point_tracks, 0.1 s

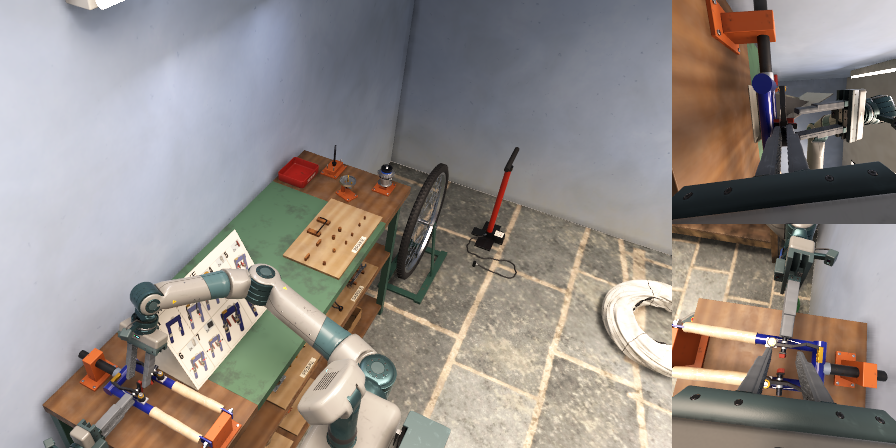R -548 427 1625, -21 90 38, -89 -34 31, 44. L -574 487 1614, 46 -57 68, -2 -78 -63, 10. Base. Camera 1568, 6 -75 -66
0: (141.4, 341.3, 1.580)
1: (146.7, 381.9, 1.615)
2: (128.5, 372.1, 1.635)
10: (94.7, 435.3, 1.532)
11: (125.4, 396.5, 1.605)
12: (128.1, 402.9, 1.624)
base: (0.000, 0.000, 0.000)

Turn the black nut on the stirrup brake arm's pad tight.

0: (142.0, 345.0, 1.589)
1: (147.3, 385.0, 1.625)
2: (129.2, 375.2, 1.645)
10: (94.7, 435.2, 1.532)
11: (125.9, 397.5, 1.608)
12: (127.7, 401.8, 1.621)
